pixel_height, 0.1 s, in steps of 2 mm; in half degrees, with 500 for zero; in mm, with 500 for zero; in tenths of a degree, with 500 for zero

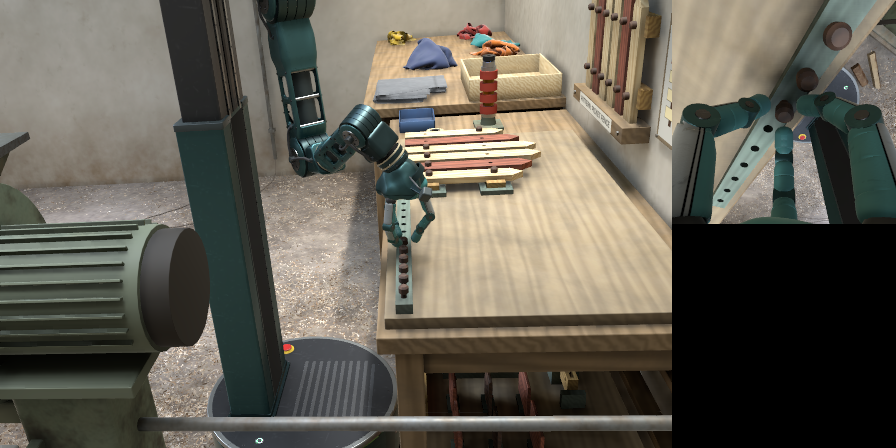R 86 570 1165, -1 100 0, -100 -1 10, 28, tips 0 -23 153, 19 11 152, -19 11 152. Base. Camera 1401, -4 42 91, 100 9 0

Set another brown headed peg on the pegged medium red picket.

R403237414500500500488t500509500i494496501m507496501 B500500500
